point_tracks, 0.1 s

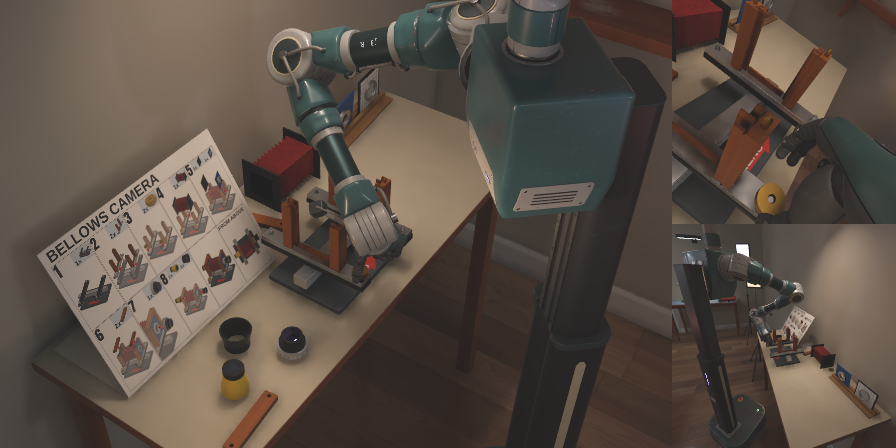R 56 72 1692, -16 68 71, 41 -61 68, 58, tips 16 8 124, 24 80 125, 7 81 125, -10 40 66, -21 39 60. Base. Camera 1293, 0 -74 -67
0: (377.4, 217.2, 1.606)
1: (356.7, 275.6, 1.666)
2: (373.2, 248.7, 1.718)
3: (0.016, 0.008, 0.124)
4: (0.024, 0.080, 0.125)
5: (0.007, 0.081, 0.125)
6: (-0.010, 0.040, 0.066)
7: (-0.021, 0.039, 0.060)
base: (0.000, 0.000, 0.000)

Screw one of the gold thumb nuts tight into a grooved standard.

0: (375.8, 214.6, 1.611)
1: (356.8, 270.0, 1.676)
2: (370.1, 248.5, 1.717)
3: (0.019, 0.021, 0.123)
4: (0.024, 0.081, 0.125)
